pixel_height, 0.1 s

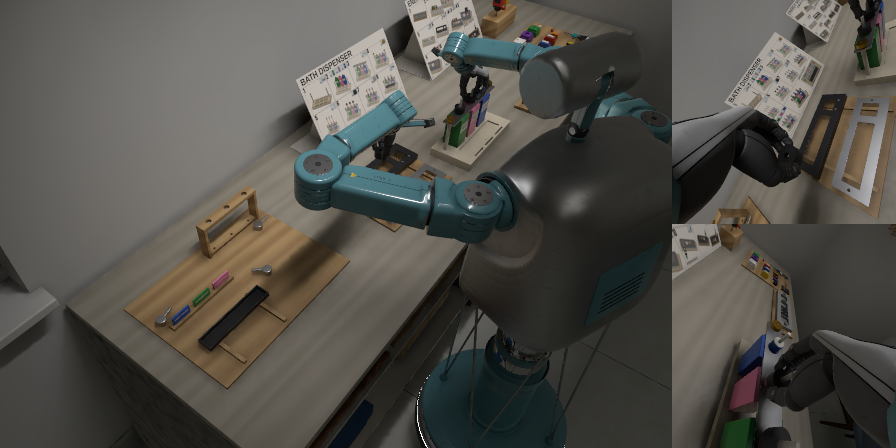R 425 977 1512, 0 100 0, 89 0 46, 24, tips 16 28 124, 24 66 125, 6 68 125. L 122 912 1155, 0 100 0, 31 0 -95, 25, tips 15 -28 124, 24 -68 125, 6 -68 124. Base. Camera 1139, 0 72 70, 100 -1 0

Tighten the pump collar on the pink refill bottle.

R470095162500489500487t501499500i501500500m500501501 L380150226500500500485t502481494i498511497m501510497
